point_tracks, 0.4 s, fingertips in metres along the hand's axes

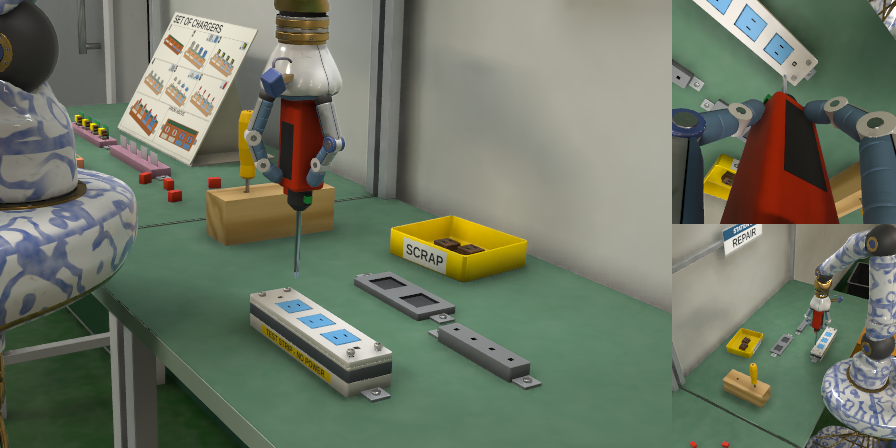R -42 -60 1161, -3 96 29, -68 -23 70, 38, tips 0 -26 144, 21 15 145, -29 8 145. Base. Camera 467, 3 -96 -28
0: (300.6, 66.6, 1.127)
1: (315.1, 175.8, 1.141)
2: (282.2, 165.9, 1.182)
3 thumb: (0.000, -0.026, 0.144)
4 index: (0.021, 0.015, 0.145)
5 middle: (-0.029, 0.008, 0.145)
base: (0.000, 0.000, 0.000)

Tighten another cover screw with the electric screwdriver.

0: (344.7, 77.7, 1.053)
1: (352.9, 193.0, 1.071)
2: (328.7, 183.9, 1.105)
3 thumb: (0.000, -0.001, 0.131)
4 index: (-0.011, -0.005, 0.121)
5 middle: (0.011, -0.007, 0.120)
